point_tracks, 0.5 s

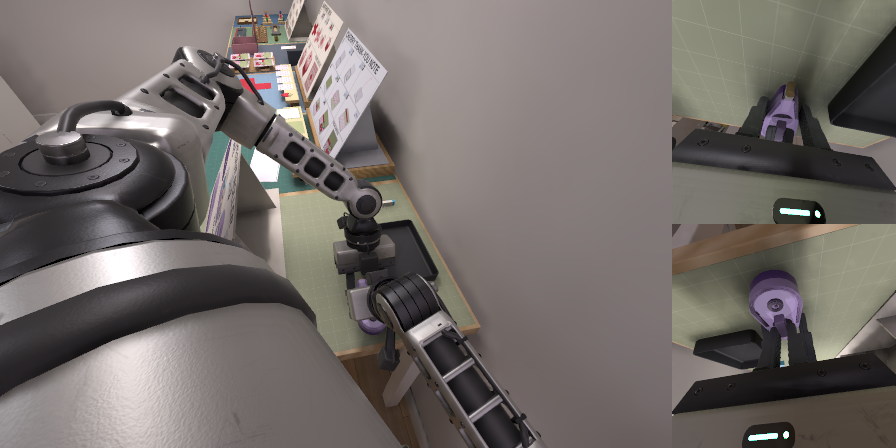R 64 141 557, -11 21 97, -98 15 -15, 11. L 61 146 588, 7 91 40, 98 -14 13, 44. Base. Head 53 47. Camera 542, 0 -69 -73
0: (385.4, 298.3, 0.440)
1: (375.5, 293.6, 0.559)
2: (360.3, 296.6, 0.555)
10: (362.3, 242.1, 0.540)
11: (379.2, 290.9, 0.592)
12: (349.4, 296.2, 0.584)
base: (0.000, 0.000, 0.000)
head: (0.921, 0.814)

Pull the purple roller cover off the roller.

0: (387.1, 291.9, 0.427)
1: (373.9, 289.1, 0.545)
2: (363.8, 291.1, 0.542)
10: (361.4, 245.7, 0.548)
11: (375.9, 293.9, 0.599)
12: (351.1, 298.3, 0.592)
